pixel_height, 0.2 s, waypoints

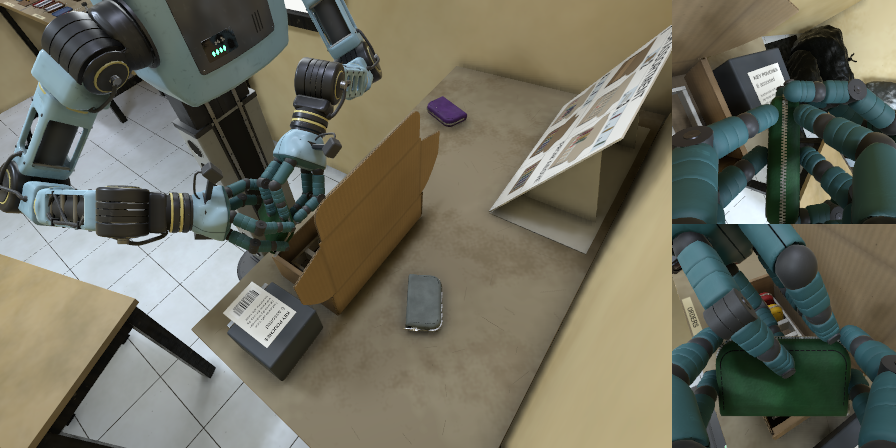R -177 458 399, 80 51 30, 35 0 -94, 83, tips 19 -52 133, 19 48 134, -19 55 132, -19 -57 132. L -154 453 395, -35 58 -73, -66 -71 -25, 10, tips 19 14 129, 19 -12 129, -19 -18 130, -19 18 130. Base. Camera 659, -12 78 62, 99 16 0

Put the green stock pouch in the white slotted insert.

R274213202500500500518t500490499i500512499m500505500r500496500 L286212206500500500498t500500500i500501499m500508497r500493497 B500500500
